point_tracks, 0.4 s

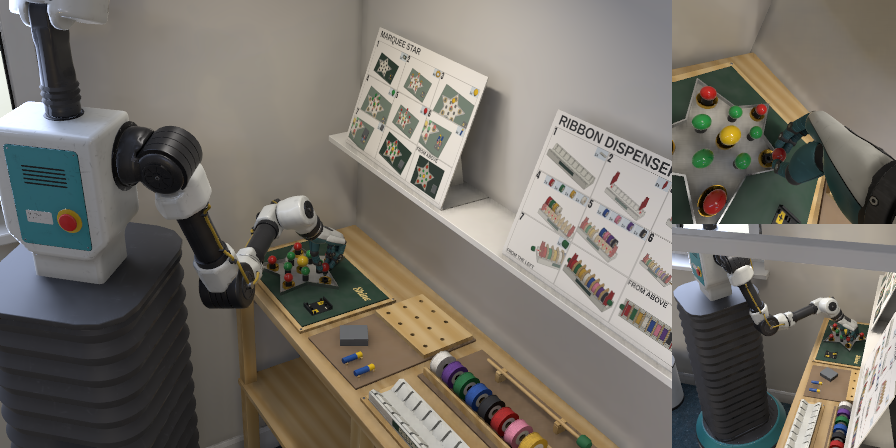R -28 103 2034, 0 87 49, 74 -33 59, 15, tips 15 31 124, 24 61 125, 7 61 126, -10 43 56, -22 41 51. Base. Camera 1160, 1 -87 -49
0: (324.1, 222.4, 1.975)
1: (319.0, 265.4, 2.024)
2: (329.2, 260.6, 2.044)
3: (0.015, 0.031, 0.124)
4: (0.024, 0.061, 0.125)
5: (0.007, 0.061, 0.126)
6: (-0.010, 0.043, 0.056)
7: (-0.022, 0.041, 0.051)
base: (0.000, 0.000, 0.000)

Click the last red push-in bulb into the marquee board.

0: (324.3, 224.1, 1.979)
1: (321.4, 265.9, 2.032)
2: (327.3, 263.1, 2.044)
3: (0.015, 0.039, 0.122)
4: (0.023, 0.057, 0.124)
5: (0.006, 0.055, 0.124)
7: (-0.022, 0.041, 0.052)
